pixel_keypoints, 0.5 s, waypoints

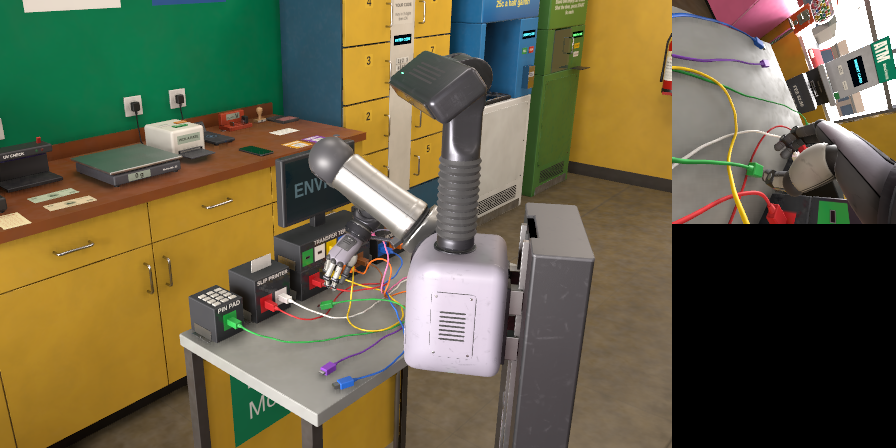R 3 139 1565, -23 87 44, -59 24 -77, 26, tips 13 20 104, 20 59 105, 5 59 105, -9 34 55. Base. Camera 1617, -1 -93 -36

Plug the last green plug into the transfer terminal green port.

R503518499501584493494594493t500500500i500500500m500500500r500500500 B500500500
